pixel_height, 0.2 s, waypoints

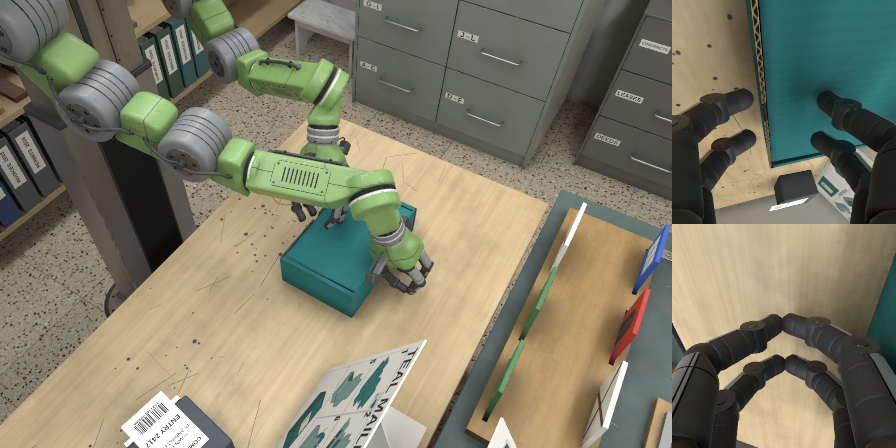R 153 899 602, 35 94 -1, -81 31 50, 0, tips 18 -7 146, 18 6 146, -18 7 146, -18 -6 146. L -20 848 718, -3 88 -48, 82 -25 -51, 47, tips 18 32 147, 18 -31 146, -18 -31 147, -18 31 146. Base. Camera 934, 1 77 64, 100 -1 0

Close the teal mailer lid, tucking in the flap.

R410279035500500500500t500502499i500497499m500497499r500503499 L319216081500500501496t500496500i500500500m500500500r500500500 B500500500
